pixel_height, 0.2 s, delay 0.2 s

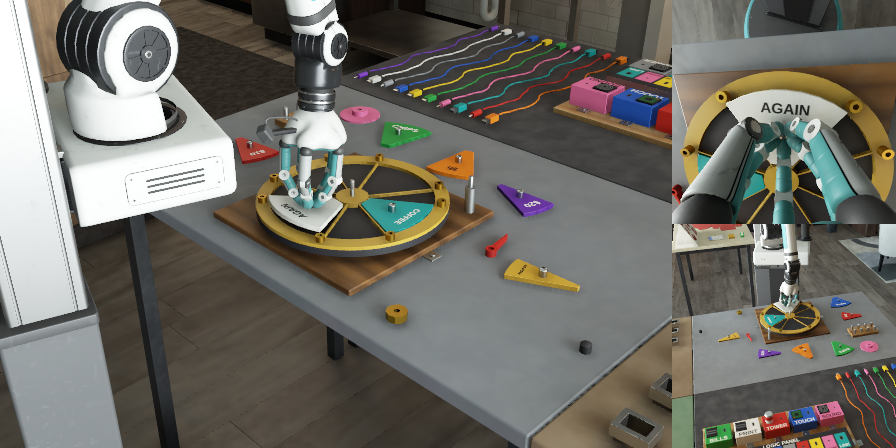R -57 658 1240, -9 98 -18, 23 19 95, 7, tips 0 -13 146, 11 -4 146, 6 8 146, -6 8 146, -11 -4 147. Base. Camera 725, -1 50 87, 100 2 0

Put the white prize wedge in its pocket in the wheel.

R312199061503500496493t500499500i501500500m500501500r500501500l499500500
